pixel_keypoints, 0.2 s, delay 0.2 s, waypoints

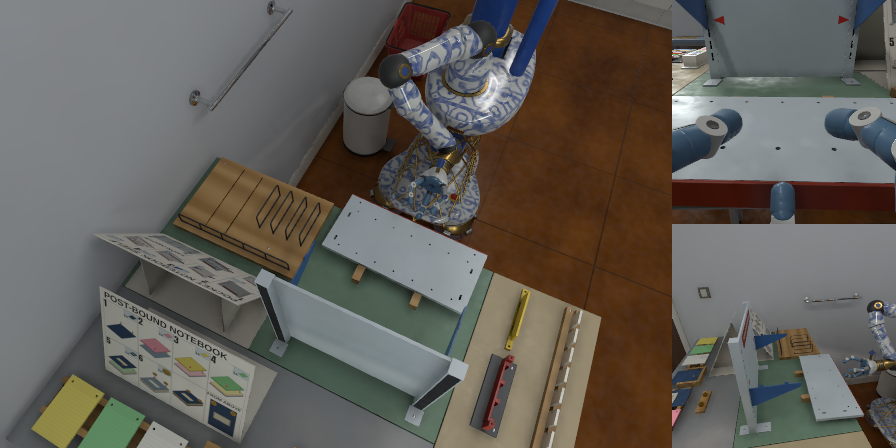R 256 -47 1389, -45 79 -42, -77 -11 62, 62, tips 0 -39 147, 34 19 147, -34 19 147. Base. Camera 1264, 1 -48 -88

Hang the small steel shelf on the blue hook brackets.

R595450525592495529571493524t500501500i500500500m500500500 B500500500
